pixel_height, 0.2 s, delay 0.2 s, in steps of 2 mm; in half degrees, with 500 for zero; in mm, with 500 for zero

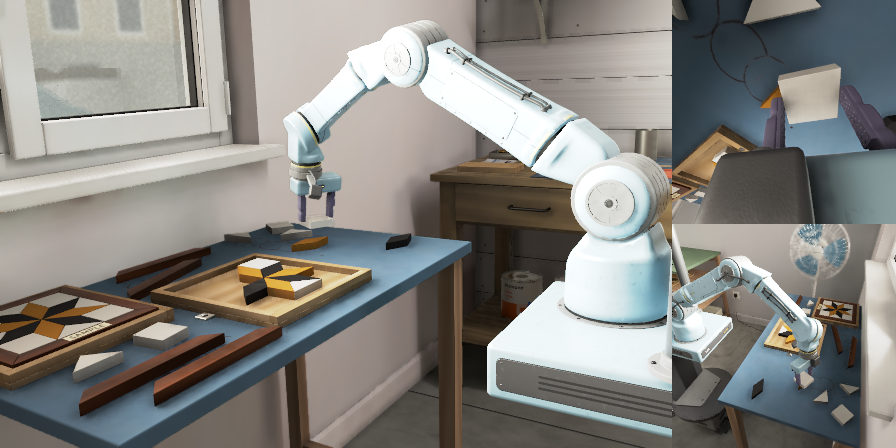R -81 297 1439, -8 98 16, 89 0 46, 55. Camera 1146, -1 22 98, 100 4 0

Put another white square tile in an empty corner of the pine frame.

R302222425499535500495
